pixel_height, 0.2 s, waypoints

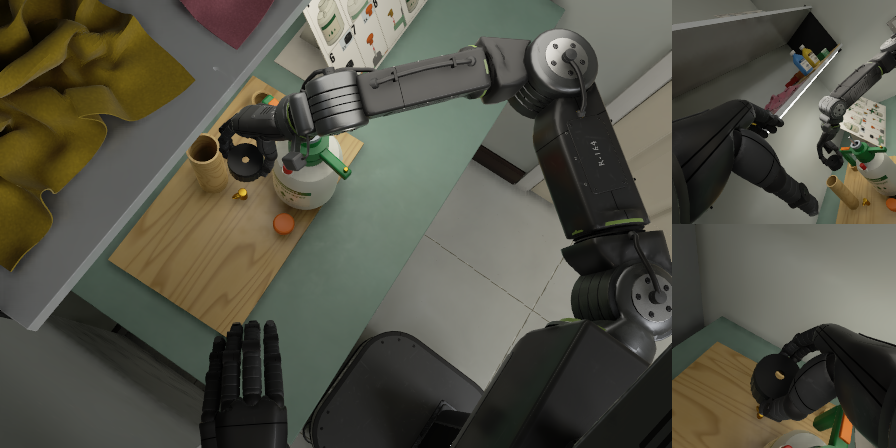R -65 758 318, -19 94 -29, -86 -1 51, 47, tips 12 8 104, 20 68 105, 5 67 105, -8 36 47, -18 35 43. L -16 503 1, -3 82 57, 5 57 -82, 81, tips 13 10 103, 18 -89 104, 3 -90 105, -11 -90 102, -24 -88 86. Base. Camera 1039, 9 96 28, 100 -9 0

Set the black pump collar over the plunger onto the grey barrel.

R289128321500483499486t501525496i499489499m500487497r500500500l500500500 L265380537500500500500 B500500500
